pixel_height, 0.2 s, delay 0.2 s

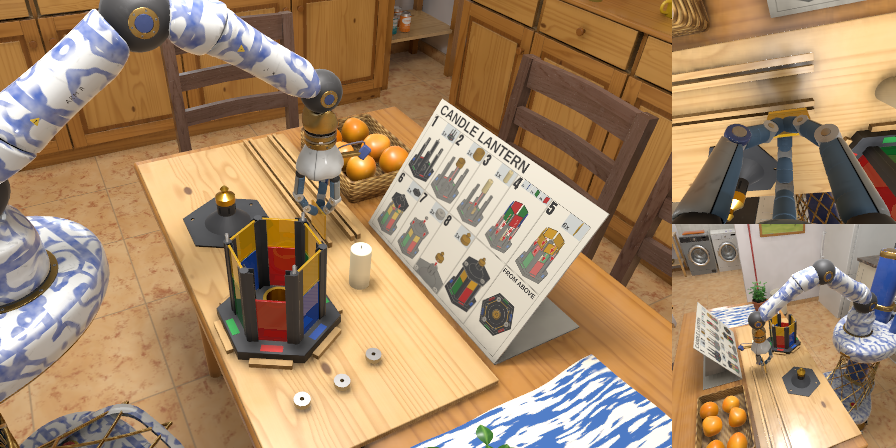R -16 682 933, -1 100 1, -19 1 -98, 0, tips 0 -6 145, 6 1 145, -8 6 145. Base. Camera 763, 2 61 79, 100 -3 0

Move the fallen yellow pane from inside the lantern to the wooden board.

R318210074500500500516t500518488i476488481m522486483 B500500500
